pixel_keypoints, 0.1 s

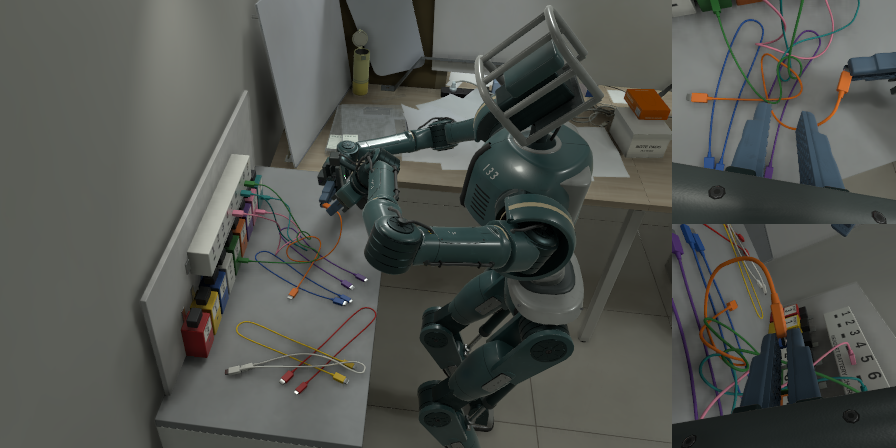R -31 -60 1670, -30 68 -67, -13 -73 -67, 7. L -1 -41 1522, -49 41 77, 57 -53 63, 22. Base. Camera 1175, 2 -76 -65

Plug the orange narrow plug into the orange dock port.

R493424499481468494481460497 L520427530501454529492466531 B500500500
